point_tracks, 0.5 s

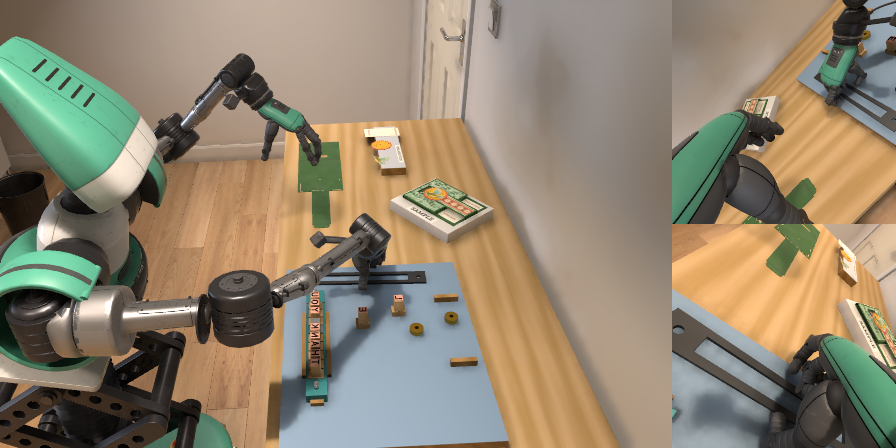R 57 119 1377, 3 82 57, 1 -57 82, 29, tips 16 17 107, 16 78 107, 7 43 74, -10 40 66, -22 39 59. L -105 -150 1408, 4 82 57, -98 -9 20, 96, tips 15 12 123, 21 -106 124, 4 -106 125, -13 -107 122, -28 -104 102. Base. Camera 899, -3 -82 -56
0: (360.2, 232.7, 1.309)
1: (360.9, 283.8, 1.357)
2: (360.3, 269.7, 1.398)
3: (0.016, 0.017, 0.107)
4: (0.016, 0.078, 0.107)
5: (0.007, 0.043, 0.074)
6: (-0.010, 0.040, 0.066)
7: (-0.022, 0.039, 0.059)
10: (284.1, 108.0, 1.340)
11: (264.2, 155.3, 1.419)
12: (313.3, 158.9, 1.397)
13: (0.015, 0.012, 0.123)
14: (0.021, -0.106, 0.124)
15: (0.004, -0.106, 0.125)
16: (-0.013, -0.107, 0.122)
17: (-0.028, -0.104, 0.102)
base: (0.000, 0.000, 0.000)

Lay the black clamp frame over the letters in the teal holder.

0: (360.2, 237.1, 1.315)
1: (360.9, 287.9, 1.363)
2: (360.4, 273.6, 1.404)
3: (0.016, 0.016, 0.106)
7: (-0.021, 0.039, 0.059)
10: (284.0, 108.0, 1.340)
11: (264.0, 155.3, 1.419)
12: (313.2, 158.9, 1.396)
